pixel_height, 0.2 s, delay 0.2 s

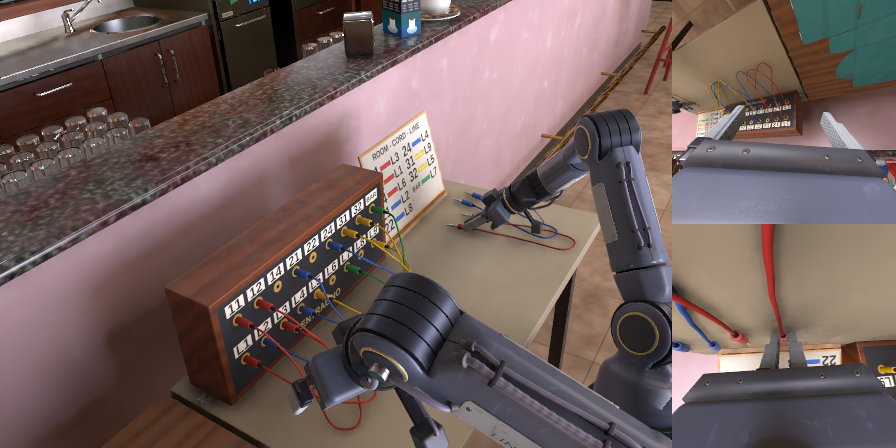R 271 816 1311, -69 65 33, -43 0 -90, 13. L -29 506 496, -27 80 54, -89 0 -45, 110. Base. Camera 832, -4 51 86, 100 8 0

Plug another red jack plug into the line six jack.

R465213054500501500488 L344381327500500500500 B500500500
